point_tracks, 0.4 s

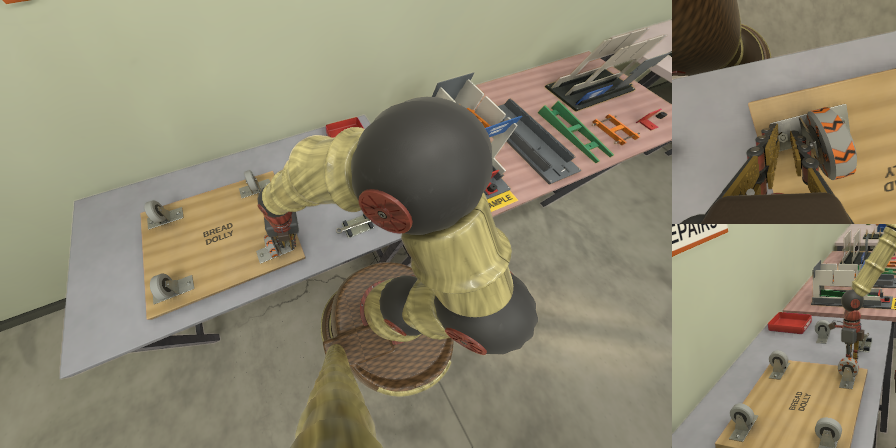R -173 67 793, -9 45 89, -97 16 -18, 20. Camera 799, 0 -42 -91
0: (282.2, 227.3, 0.687)
1: (291.9, 240.9, 0.797)
2: (280.6, 242.8, 0.790)

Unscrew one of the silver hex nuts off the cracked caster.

0: (282.4, 226.4, 0.678)
1: (290.9, 244.6, 0.780)
2: (282.3, 237.8, 0.789)
